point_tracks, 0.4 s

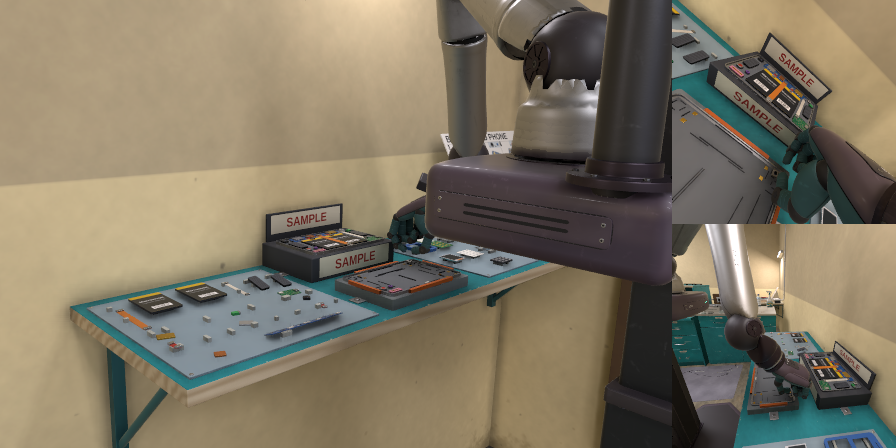R 152 63 1244, -2 98 21, -73 -16 67, 5, tips 18 33 106, 18 61 108, 6 44 74, -10 40 66, -22 39 59. Base. Camera 355, 3 -98 -21
0: (411.7, 196.4, 1.218)
1: (413.5, 255.0, 1.236)
2: (403.9, 252.6, 1.252)
3: (0.018, 0.033, 0.106)
4: (0.018, 0.061, 0.108)
5: (0.006, 0.044, 0.074)
6: (-0.010, 0.040, 0.066)
7: (-0.022, 0.039, 0.059)
base: (0.000, 0.000, 0.000)

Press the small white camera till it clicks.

0: (411.5, 195.9, 1.218)
1: (414.5, 254.1, 1.238)
2: (402.5, 252.4, 1.249)
3: (0.018, 0.032, 0.106)
4: (0.018, 0.062, 0.108)
7: (-0.021, 0.038, 0.059)
